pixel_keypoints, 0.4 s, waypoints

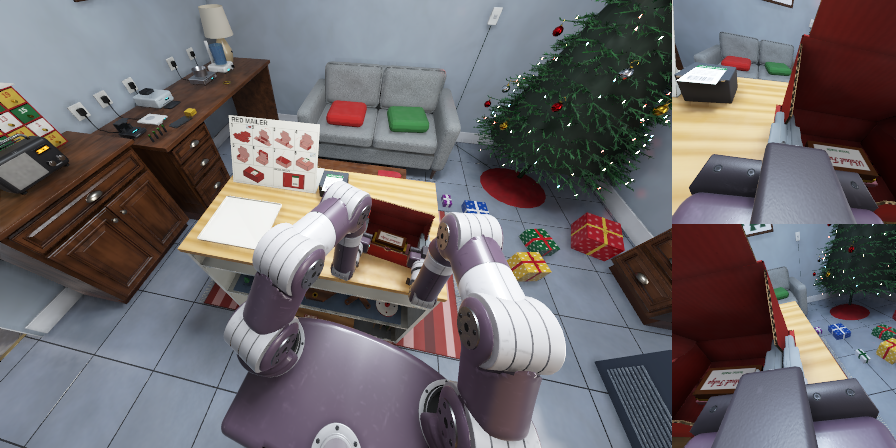R 308 52 781, 30 -65 70, 95 23 -19, 6. L 107 -8 830, 38 -63 67, 92 31 -24, 2. Base. Head 21 52. Camera 1544, 0 -62 -78

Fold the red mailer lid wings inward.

R586562494581519497592524494 L517529501529497504527495501 B500500500 E499500
